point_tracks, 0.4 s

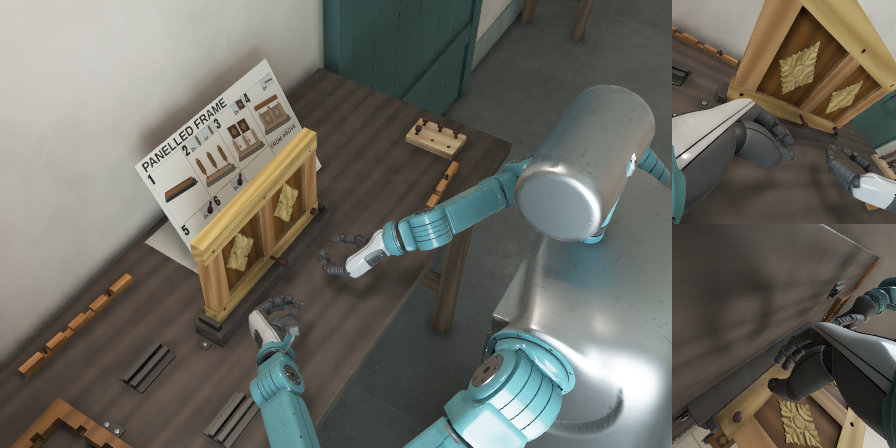R -8 48 1502, -69 -27 67, -55 80 -24, 24, tips 15 28 124, 24 66 125, 7 66 125. L -83 149 1404, 52 -40 75, 85 23 -47, 4, tips 16 -37 125, 21 -56 125, 4 -56 126. Base. Camera 1239, 0 -65 -76
0: (373.9, 264.8, 1.421)
1: (336.7, 238.0, 1.507)
2: (324.9, 255.5, 1.496)
3: (0.015, 0.028, 0.124)
4: (0.024, 0.066, 0.125)
5: (0.007, 0.066, 0.125)
10: (252.2, 335.0, 1.313)
11: (296.2, 304.2, 1.398)
12: (285.7, 300.6, 1.409)
13: (0.016, -0.037, 0.125)
14: (0.021, -0.056, 0.125)
15: (0.004, -0.056, 0.126)
base: (0.000, 0.000, 0.000)

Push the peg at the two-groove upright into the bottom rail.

0: (383.2, 224.6, 1.449)
1: (355.9, 207.9, 1.555)
2: (341.7, 222.0, 1.541)
3: (0.015, 0.027, 0.124)
5: (0.007, 0.067, 0.125)
10: (285.0, 303.7, 1.375)
11: (326.4, 277.3, 1.459)
12: (316.1, 273.8, 1.471)
14: (0.021, -0.056, 0.126)
15: (0.004, -0.057, 0.125)
